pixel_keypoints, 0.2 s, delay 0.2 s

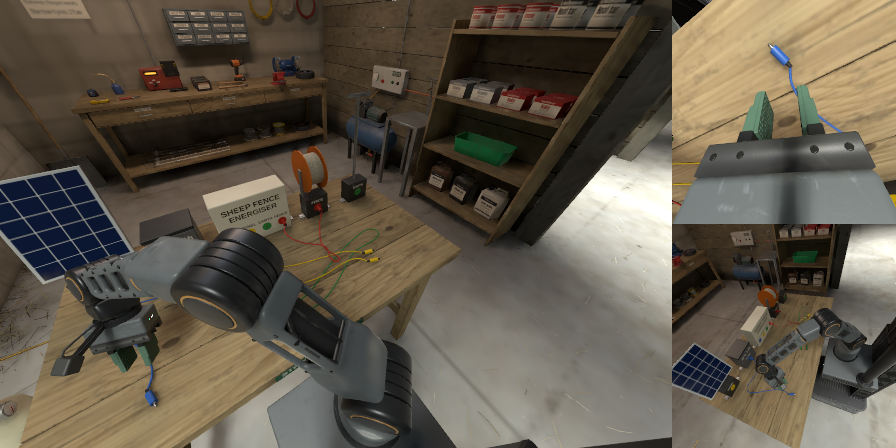R -411 279 469, 11 95 30, -96 18 -20, 32. Base. Camera 601, 0 -75 -66

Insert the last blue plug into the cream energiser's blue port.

R255670419312716465281748427 B500500500
